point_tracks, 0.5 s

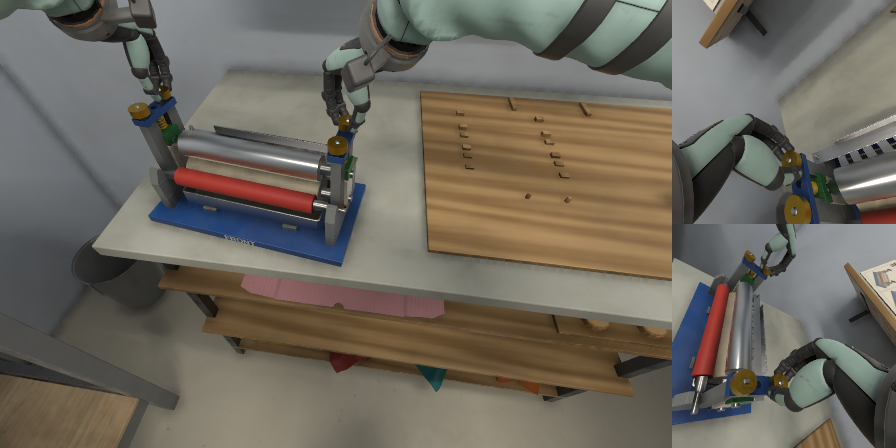R 14 -131 394, 3 58 81, -58 -65 49, 15, tips 13 28 103, 18 54 105, 3 57 105. L -254 -195 444, 0 61 79, 10 79 -61, 16, tips 13 -23 104, 19 -52 104, 3 -52 103. Base. Head 0 34. Camera 401, 0 -62 -78
0: (346.5, 14.0, 0.296)
1: (354.8, 127.3, 0.385)
2: (338.3, 113.8, 0.402)
3: (0.013, 0.028, 0.103)
4: (0.018, 0.054, 0.105)
5: (0.003, 0.057, 0.105)
10: (111.0, -13.6, 0.349)
11: (155.6, 94.7, 0.433)
12: (162.0, 81.6, 0.455)
13: (0.013, -0.023, 0.104)
14: (0.019, -0.052, 0.104)
15: (0.003, -0.052, 0.103)
base: (0.000, 0.000, 0.000)
head: (0.000, 0.601)

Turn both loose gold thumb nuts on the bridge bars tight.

0: (342.8, 13.0, 0.299)
1: (346.1, 125.2, 0.389)
2: (345.3, 115.6, 0.401)
3: (0.015, 0.047, 0.095)
4: (0.017, 0.036, 0.099)
5: (0.004, 0.048, 0.101)
10: (111.3, -14.3, 0.351)
11: (153.4, 90.6, 0.439)
12: (164.3, 84.4, 0.450)
13: (0.016, -0.051, 0.093)
14: (0.017, -0.036, 0.098)
15: (0.004, -0.046, 0.102)
